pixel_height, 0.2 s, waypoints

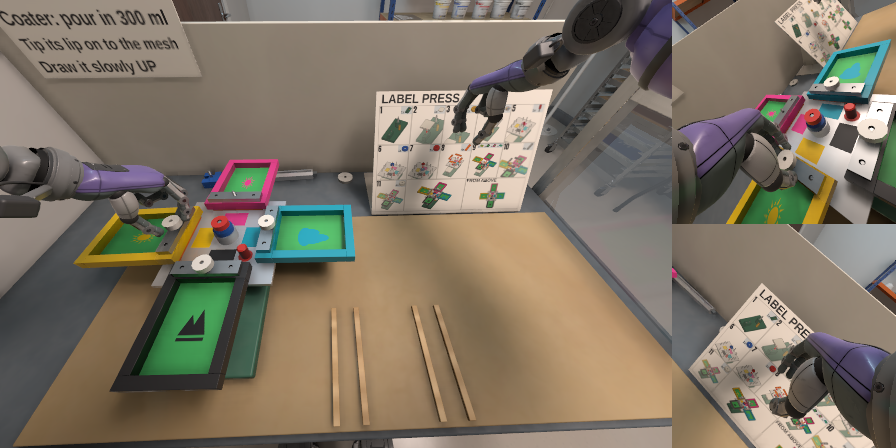R 281 235 454, 0 100 0, -30 0 96, 39, tips 15 20 124, 24 73 125, 6 74 125, -10 40 66. L -306 310 268, 0 100 -1, -52 -1 -85, 31, tips 15 -24 124, 24 -70 126, 6 -70 125, -10 -40 65. Base. Head -3 50. Camera 464, 0 76 65, 100 0 0

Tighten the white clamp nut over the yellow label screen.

R468131229500500500501t500499500i500500500m500500500r500500500 L169220154500454500499t500500500i500501500m500500500r500500500 B500500500
